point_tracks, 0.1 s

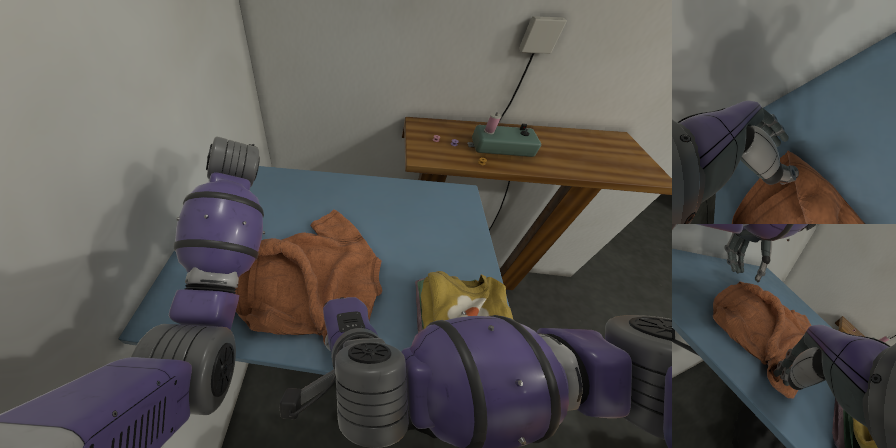R 4 195 500, -1 61 80, -13 -79 60, 0, tips 13 53 120, 23 50 126, 3 47 125, -13 47 122. L -222 36 635, 22 65 72, 98 -15 -16, 43, tips 15 -18 124, 21 -76 125, 4 -75 125, -13 -76 122. Base. Head 8 48. Camera 544, 0 -67 -74
0: (338.5, 312.8, 0.405)
1: (338.1, 345.0, 0.494)
2: (336.5, 332.8, 0.506)
3: (0.013, 0.053, 0.120)
4: (0.023, 0.050, 0.126)
5: (0.003, 0.047, 0.125)
6: (-0.013, 0.047, 0.122)
10: (200.9, 199.7, 0.548)
11: (245.0, 237.6, 0.630)
12: (218.0, 241.6, 0.640)
13: (0.015, -0.018, 0.124)
14: (0.021, -0.076, 0.125)
15: (0.004, -0.075, 0.125)
16: (-0.013, -0.076, 0.122)
base: (0.000, 0.000, 0.000)
head: (0.139, 0.836)

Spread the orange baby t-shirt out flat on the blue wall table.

0: (338.4, 312.8, 0.405)
1: (338.1, 345.1, 0.494)
2: (336.5, 332.7, 0.506)
3: (0.021, 0.083, 0.099)
4: (0.018, 0.022, 0.110)
5: (0.006, 0.034, 0.118)
6: (-0.013, 0.048, 0.122)
10: (202.4, 202.1, 0.555)
11: (246.2, 240.2, 0.634)
12: (220.2, 243.1, 0.648)
